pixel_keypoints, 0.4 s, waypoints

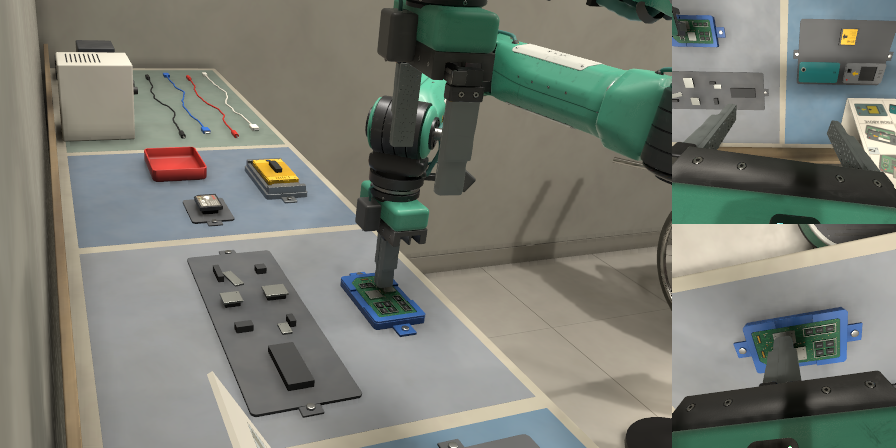R 65 71 943, -8 91 40, 37 40 -84, 0. L 73 -58 580, -8 91 40, 21 41 -89, 110. Camera 469, 8 -91 -40

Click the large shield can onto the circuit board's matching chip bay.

R503439480489552496503580464 L609168498617433498565358498
